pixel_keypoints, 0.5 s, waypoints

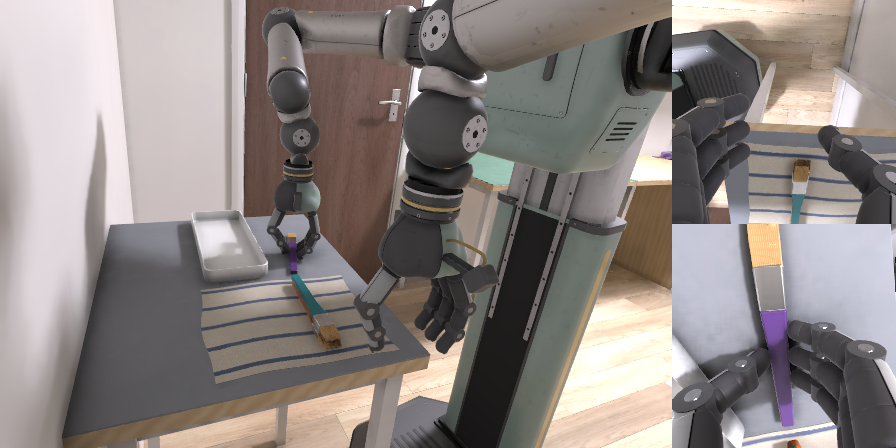R -86 48 858, -8 93 35, 99 3 13, 13, tips 0 -20 145, 23 12 147, 0 11 147, -23 11 147. L 81 125 469, -9 93 36, -93 5 -37, 56, tips 0 38 145, 23 -36 147, 0 -36 147, -23 -36 147. Base. Camera 380, 9 -93 -36

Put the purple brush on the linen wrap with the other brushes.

R463437491455520492465520490t500510497i500496498m500495498r500496498 L586518500538668498597652502t500500500i500500500m500500500r500500500 B500500500
